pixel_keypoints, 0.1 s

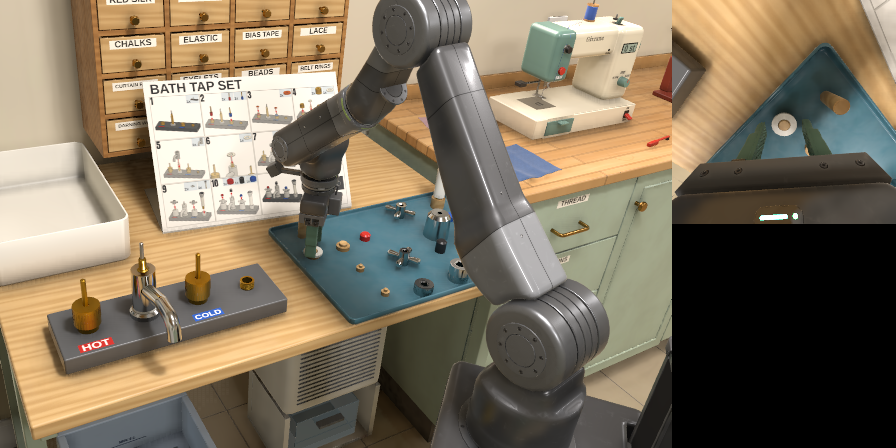R -44 37 1357, -9 86 51, 16 -49 86, 51. Camera 760, 9 -86 -51

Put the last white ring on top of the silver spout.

R482453504473548504480520504
